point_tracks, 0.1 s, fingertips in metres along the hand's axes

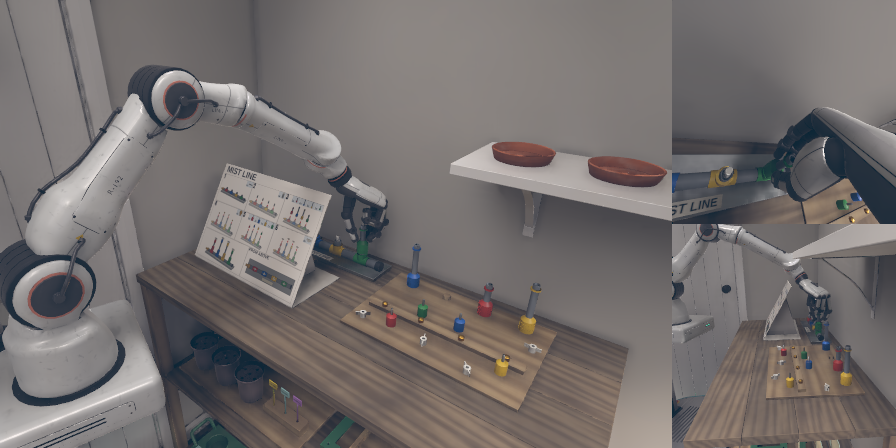R 75 30 1213, -2 91 40, 94 -12 32, 20, tips 20 45 176, 34 85 178, 8 87 178, -14 60 82, -31 57 75. Base. Camera 639, 2 -91 -41
0: (363.1, 194.2, 1.165)
1: (354.8, 234.4, 1.207)
2: (367.5, 232.6, 1.220)
3 thumb: (0.020, 0.045, 0.176)
4 index: (0.034, 0.085, 0.178)
5 middle: (0.008, 0.087, 0.178)
6 ring: (-0.014, 0.060, 0.082)
7 little: (-0.031, 0.057, 0.075)
base: (0.000, 0.000, 0.000)

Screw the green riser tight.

0: (363.6, 193.9, 1.162)
1: (355.2, 234.7, 1.201)
2: (367.5, 231.4, 1.223)
3 thumb: (0.021, 0.045, 0.176)
4 index: (0.034, 0.089, 0.178)
5 middle: (0.009, 0.089, 0.178)
6 ring: (-0.014, 0.059, 0.086)
7 little: (-0.030, 0.056, 0.080)
